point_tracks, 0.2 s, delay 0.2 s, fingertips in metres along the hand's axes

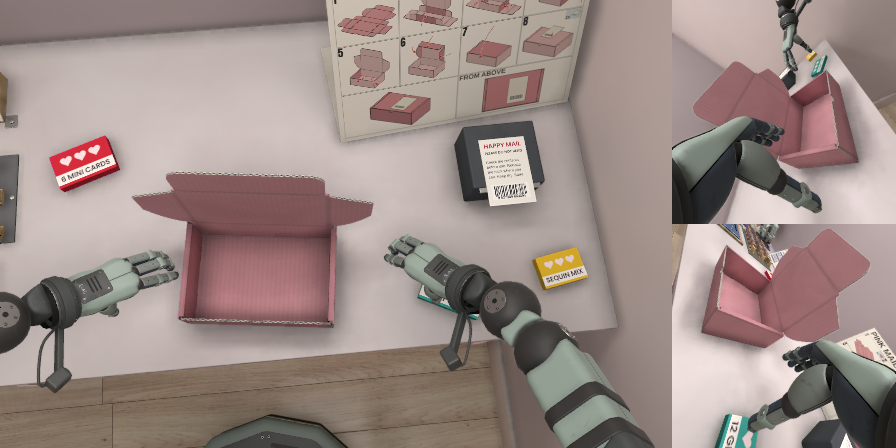R 116 79 887, -8 20 98, -71 -70 8, 81, tips 12 -8 104, 18 86 105, 3 85 105, -10 86 102. L -274 96 840, 14 17 98, -82 56 2, 81, tips 12 11 103, 18 -89 104, 3 -90 106, -11 -90 102. Base. Camera 1785, 1 -26 -97
0: (432.1, 266.0, 0.770)
1: (436.9, 300.1, 0.883)
2: (388.3, 252.6, 0.891)
3 thumb: (0.012, -0.008, 0.104)
4 index: (0.018, 0.086, 0.105)
5 middle: (0.003, 0.085, 0.105)
6 ring: (-0.010, 0.086, 0.102)
10: (96.1, 285.9, 0.723)
11: (112.3, 311.2, 0.841)
12: (170.4, 271.2, 0.839)
13 thumb: (0.012, 0.011, 0.103)
14 index: (0.018, -0.089, 0.104)
15 middle: (0.003, -0.090, 0.106)
16 ring: (-0.011, -0.090, 0.102)
base: (0.000, 0.000, 0.000)

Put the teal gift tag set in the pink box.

0: (440.5, 266.8, 0.774)
1: (439.1, 306.8, 0.883)
2: (406.5, 247.6, 0.899)
3 thumb: (0.012, -0.007, 0.105)
4 index: (0.017, 0.086, 0.105)
10: (96.1, 285.7, 0.723)
11: (112.3, 311.1, 0.841)
12: (170.4, 271.1, 0.839)
13 thumb: (0.012, 0.010, 0.103)
14 index: (0.018, -0.089, 0.105)
